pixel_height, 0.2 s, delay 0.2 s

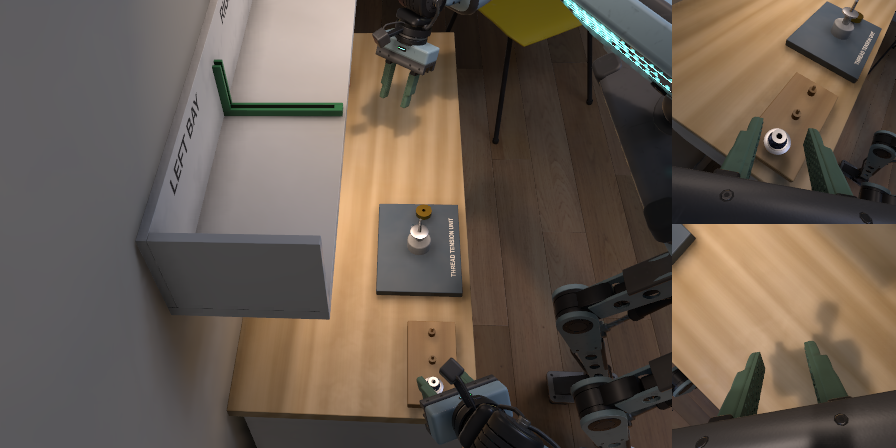R 66 924 1052, -25 93 -28, -79 -3 61, 41. L 98 946 442, -27 62 74, 94 1 33, 42. Base. Camera 1020, -5 78 62, 100 6 0

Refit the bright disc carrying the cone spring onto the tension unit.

R410124091519471491500 L438381070500500500500 B500500500
